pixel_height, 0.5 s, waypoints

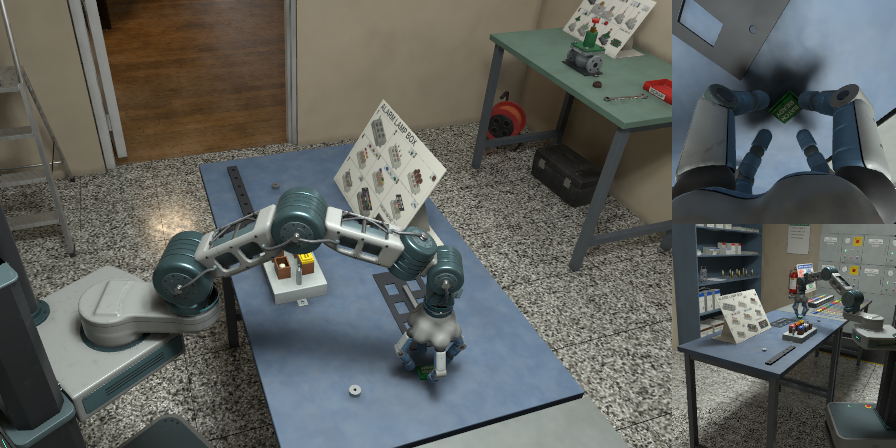R 230 1000 852, 0 100 0, 17 0 -99, 57, tips 0 -38 158, 37 0 157, 0 38 158, -37 0 157. Base. Camera 1045, 2 60 80, 100 -3 0

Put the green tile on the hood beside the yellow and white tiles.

R428367022500498500499t500500500i500500500m500501500r500500500 B500500500
